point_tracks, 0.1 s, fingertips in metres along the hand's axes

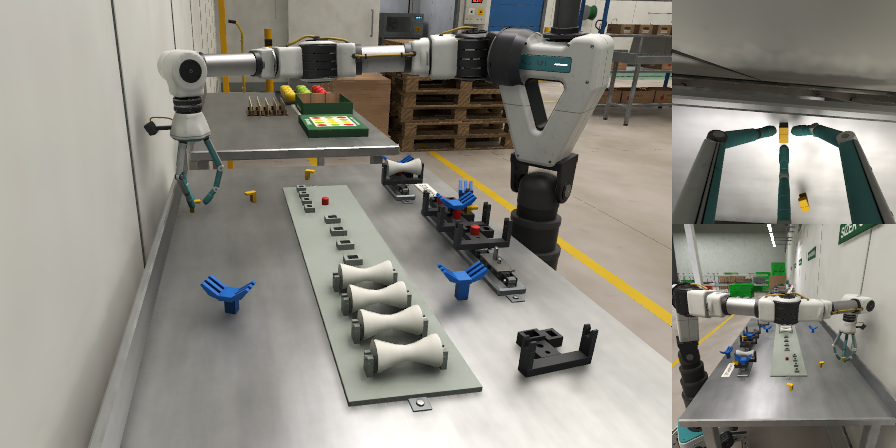R -320 -55 1244, -1 93 37, 26 -36 90, 26, tips 0 -20 199, 17 10 199, -17 10 199. Base. Camera 438, 2 -93 -37
0: (190.8, 148.0, 1.200)
1: (190.6, 202.4, 1.223)
2: (200.4, 196.0, 1.265)
3 thumb: (0.000, -0.020, 0.199)
4 index: (0.017, 0.010, 0.199)
5 middle: (-0.017, 0.010, 0.199)
base: (0.000, 0.000, 0.000)

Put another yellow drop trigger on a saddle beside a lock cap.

0: (190.9, 148.0, 1.200)
1: (190.6, 202.4, 1.224)
2: (200.4, 196.1, 1.265)
3 thumb: (0.000, -0.018, 0.199)
4 index: (0.016, 0.009, 0.199)
